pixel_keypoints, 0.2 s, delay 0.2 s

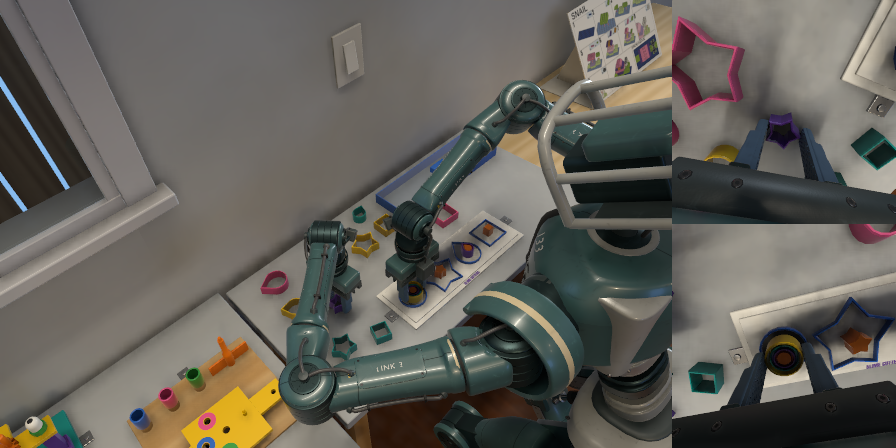R 165 139 1136, 11 69 71, 75 -52 40, 44. L 5 168 1149, 11 69 71, 74 42 -52, 39. Base. Camera 963, -10 -69 -71

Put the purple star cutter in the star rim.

R575542503566607504584585502 L495561500510623502492605499 B500500500
